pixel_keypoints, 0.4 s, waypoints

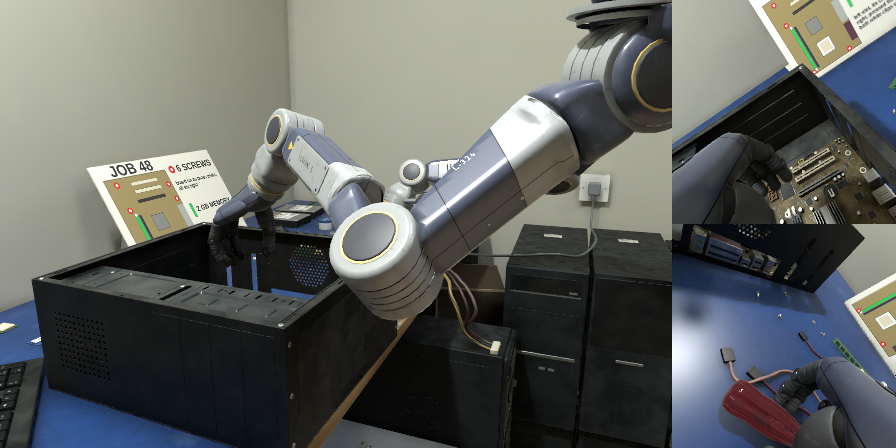R 83 104 1226, 2 97 23, -95 9 -31, 39, tips 15 20 125, 24 73 126, 7 73 125, -10 41 66, -21 39 60. L -142 54 887, 7 94 34, 90 9 -42, 40, tips 15 -19 125, 22 -75 126, 4 -74 125, -13 -74 121, -28 -76 109. Base. Camera 411, -2 -97 -24

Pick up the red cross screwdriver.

R535490500540564496529567504t503533491i498481496m499482495r500500497l500500498 L406444500429550501401544499t500501500i500500500m500500500r500500500l500500500 B500500500
